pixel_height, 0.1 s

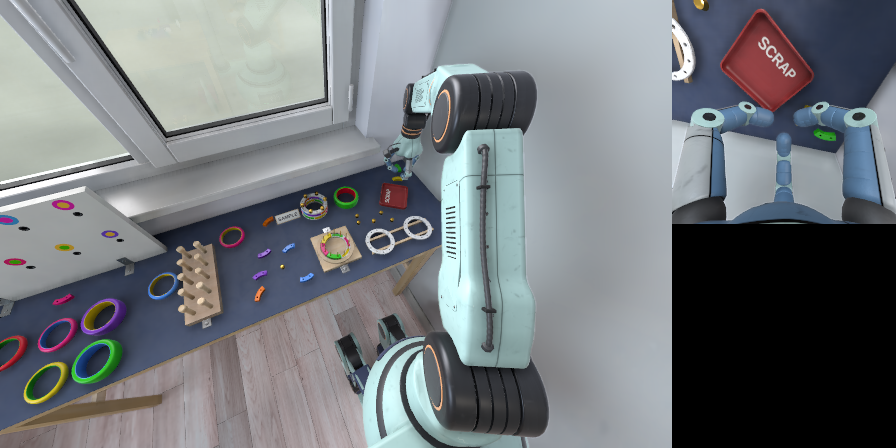R 233 566 599, 3 100 -9, -6 10 99, 26, tips 0 -21 132, 18 10 132, -18 10 133. Base. Camera 640, 0 83 56, 100 0 0

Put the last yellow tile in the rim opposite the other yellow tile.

R400167061501499500499t500500500i500500500m500500500 B500500500
